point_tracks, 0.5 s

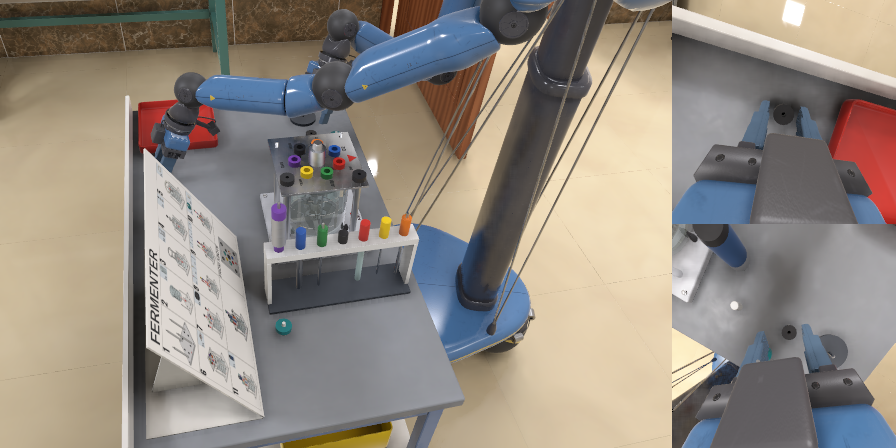R -53 -275 1492, -31 86 40, -80 -47 37, 50. L -413 -130 1399, -46 71 53, -32 -69 65, 40. Base. Camera 959, 7 -69 -72
0: (328.5, 67.2, 1.444)
1: (324.8, 118.9, 1.479)
2: (302.9, 107.8, 1.505)
10: (175.9, 127.3, 1.335)
11: (158.0, 159.9, 1.418)
12: (161.4, 176.1, 1.379)
base: (0.000, 0.000, 0.000)

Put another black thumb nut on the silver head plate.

0: (328.5, 67.1, 1.444)
1: (324.8, 118.8, 1.479)
2: (302.9, 107.8, 1.505)
10: (176.1, 127.5, 1.335)
11: (159.2, 165.3, 1.406)
12: (160.4, 170.8, 1.393)
